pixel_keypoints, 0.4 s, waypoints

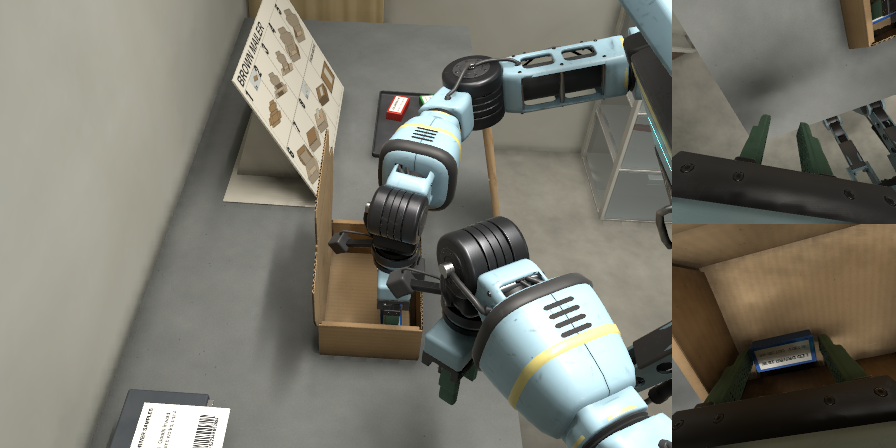R 85 141 1157, 0 74 67, 7 -67 74, 81. L 146 187 882, 0 74 67, 64 -52 57, 34. Base. Camera 901, 1 -74 -67

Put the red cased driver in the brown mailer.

R560489469555614470557543472 L633634500 B500500500
